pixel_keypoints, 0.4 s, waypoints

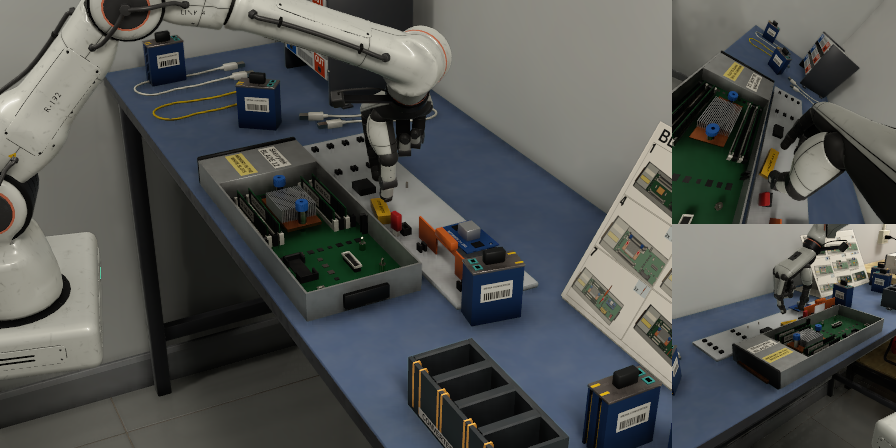R 75 -72 1835, 2 87 50, -17 -49 86, 28, tips 21 32 176, 22 101 178, 9 62 105, -14 57 94, -31 56 85. Base. Camera 1805, -2 -87 -49

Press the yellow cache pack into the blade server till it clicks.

R544360514547469513541446515t500500500i500500500m500500500r500500500l500500500
